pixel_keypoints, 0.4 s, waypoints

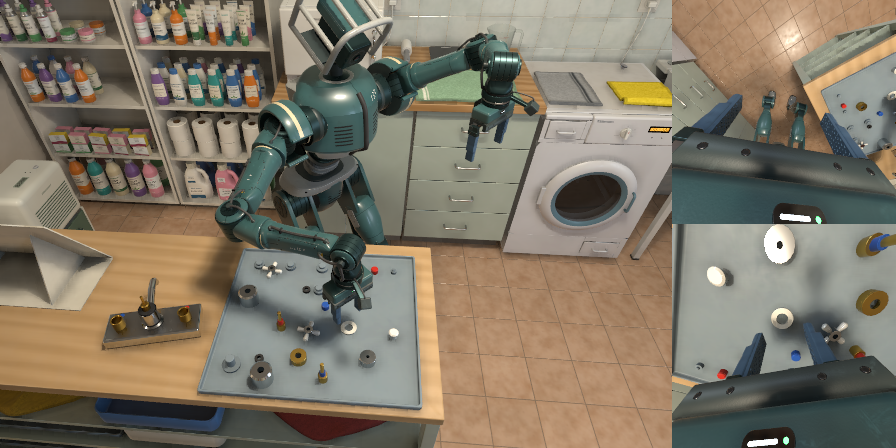R 28 210 1102, 1 73 68, -80 42 -43, 54. L 374 -194 1156, 2 74 68, -75 46 -48, 110. Base. Camera 1837, -2 -74 -68

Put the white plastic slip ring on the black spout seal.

R512605540523639536500662537 L657319500 B500500500
